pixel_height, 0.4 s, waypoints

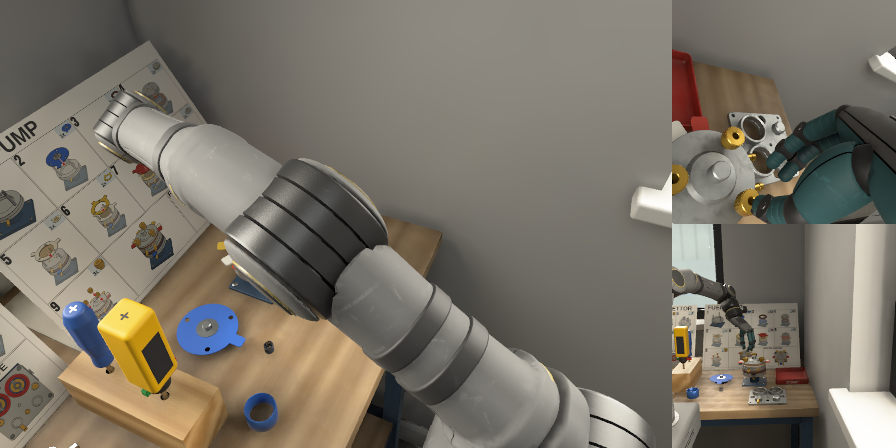R -129 494 518, 0 100 1, 97 0 24, 22, tips 13 22 104, 20 57 105, 5 56 105. Base. Camera 638, -2 69 72, 100 3 0

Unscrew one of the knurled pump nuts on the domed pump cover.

R250231134499558500499t500500500i499501500m500500500 B500500500
